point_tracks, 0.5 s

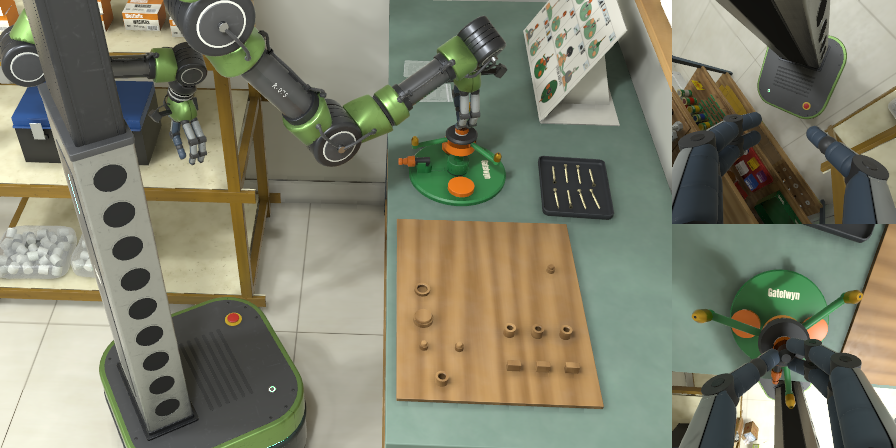R 274 -226 1849, 4 77 64, 20 63 -76, 6, tips 0 -13 144, 12 11 146, -12 10 146. L -351 -165 2044, 10 93 35, -62 -21 75, 49, tips 0 34 146, 12 -32 146, -12 -33 147. Base. Camera 2118, -1 -72 -69
0: (465.1, 69.7, 1.772)
1: (459.8, 115.4, 1.859)
2: (463.6, 121.9, 1.839)
3: (0.000, -0.013, 0.144)
4: (0.012, 0.011, 0.146)
5: (-0.012, 0.010, 0.146)
10: (179.7, 104.9, 2.002)
11: (181.0, 151.9, 2.070)
12: (195.3, 156.3, 2.018)
13: (0.000, 0.034, 0.146)
14: (0.012, -0.032, 0.146)
15: (-0.012, -0.033, 0.147)
base: (0.000, 0.000, 0.000)

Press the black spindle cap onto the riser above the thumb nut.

0: (465.0, 74.6, 1.780)
1: (459.9, 120.8, 1.864)
2: (462.7, 125.7, 1.849)
3: (0.000, 0.001, 0.139)
4: (0.012, 0.001, 0.142)
5: (-0.012, -0.001, 0.141)
10: (179.8, 104.9, 2.002)
11: (181.0, 151.8, 2.070)
12: (195.5, 156.3, 2.018)
14: (0.012, -0.033, 0.146)
